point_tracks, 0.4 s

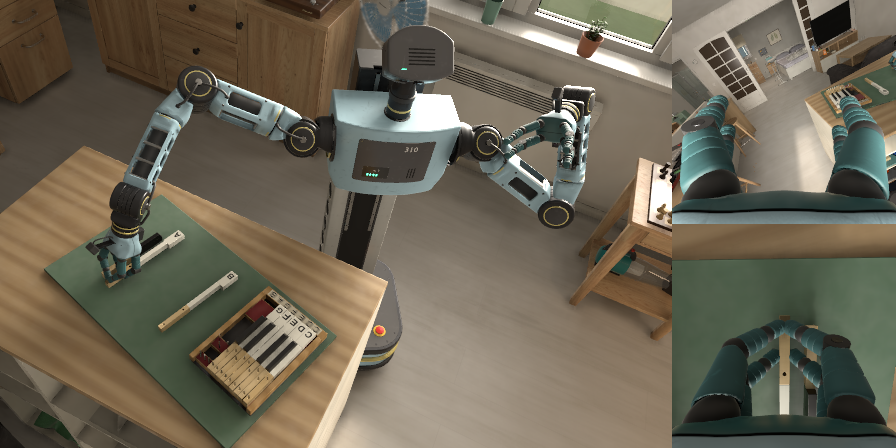R -531 121 1310, -34 79 52, -76 -55 34, 0, tips 19 -5 130, 19 7 130, -19 12 130, -19 -11 130. L 437 -157 1176, -61 61 -50, -74 -23 63, 112, tips 19 66 131, 19 -66 131, -19 -66 131, -19 66 131. Base. Camera 1184, 12 -64 -76
0: (122.8, 234.5, 1.249)
1: (118.5, 275.3, 1.307)
2: (113.4, 270.5, 1.314)
3: (0.019, -0.005, 0.130)
4: (0.019, 0.007, 0.130)
5: (-0.019, 0.012, 0.130)
6: (-0.019, -0.011, 0.130)
10: (558.5, 121.9, 1.236)
11: (507.7, 146.3, 1.217)
12: (567.0, 155.1, 1.134)
13: (0.019, 0.066, 0.131)
14: (0.019, -0.066, 0.131)
15: (-0.019, -0.066, 0.131)
16: (-0.019, 0.066, 0.131)
base: (0.000, 0.000, 0.000)

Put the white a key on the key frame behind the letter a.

0: (131.0, 228.0, 1.188)
1: (126.3, 271.1, 1.246)
2: (120.8, 266.0, 1.253)
3: (0.019, 0.011, 0.121)
4: (0.019, -0.017, 0.116)
5: (-0.019, -0.013, 0.117)
6: (-0.019, 0.013, 0.117)
10: (558.6, 121.8, 1.236)
11: (507.8, 146.2, 1.217)
12: (567.2, 154.8, 1.135)
